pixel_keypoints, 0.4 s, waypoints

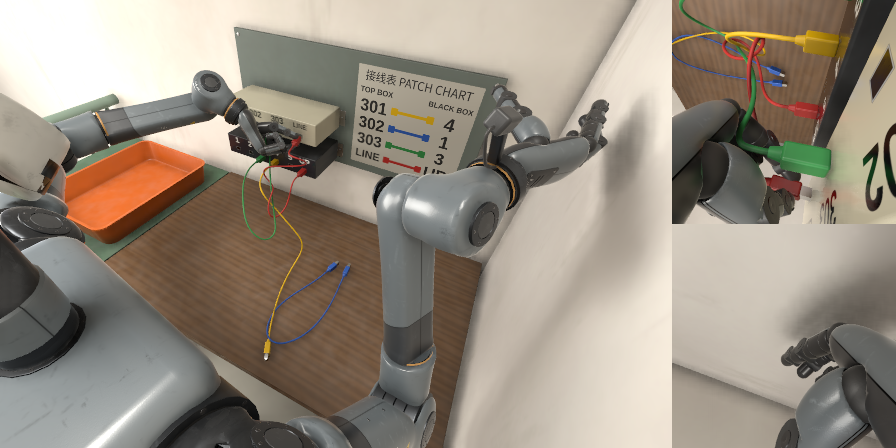R 266 -150 403, 24 -82 52, 97 26 -4, 96, tips 17 -13 122, 29 106 123, 6 107 125, -18 107 121. L -108 -215 813, 98 -4 19, 0 -98 -19, 0, tips 11 -39 122, 24 -56 125, 6 -45 64, -14 -42 56. Base. Camera 733, 5 -73 -68

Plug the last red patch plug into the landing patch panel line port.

R719427503t500500500 L410370501458362499458379501t517471486i497535479m500500500r500500500
